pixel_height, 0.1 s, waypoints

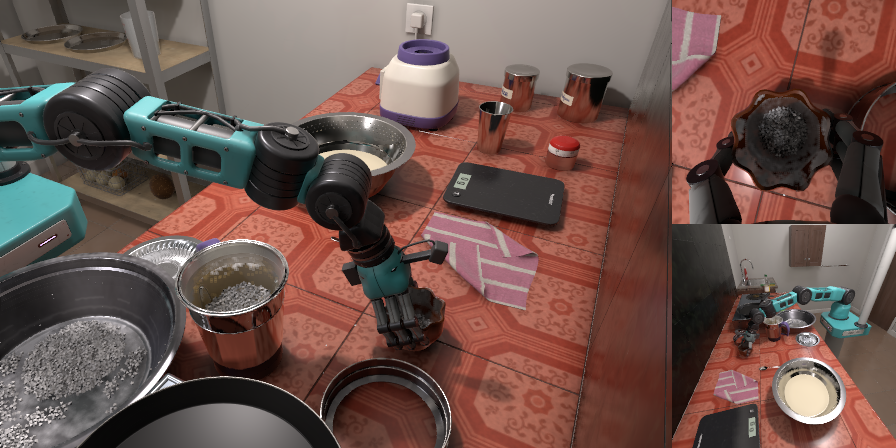R 97 530 484, 44 90 -9, -20 0 -98, 80, tips 0 -50 122, 19 42 123, 0 45 123, -19 41 123. Camera 571, -1 60 80, 100 2 0

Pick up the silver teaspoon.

R411313047500500500486t500513501i500493500m500489500r500494500
